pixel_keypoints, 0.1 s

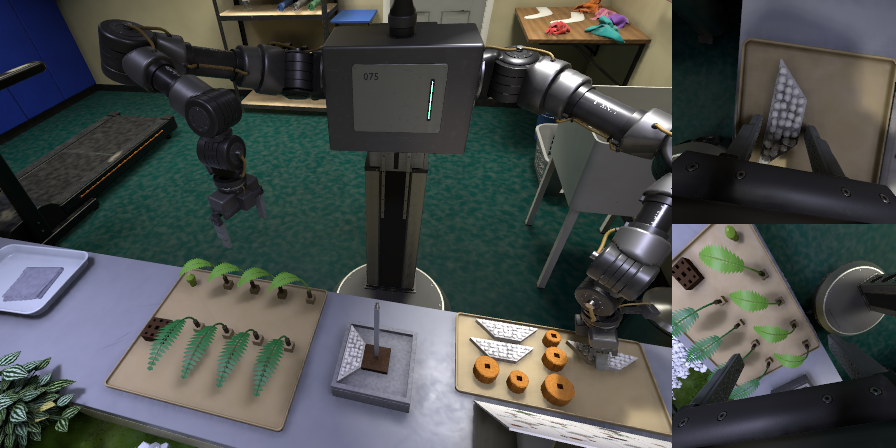R -218 8 877, 6 75 66, 55 -58 60, 110. L 600 293 836, 35 77 53, -36 64 -68, 56. Base. Camera 845, -7 -74 -66

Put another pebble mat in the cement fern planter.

R397443500 L762640500761700517759679484 B500500500
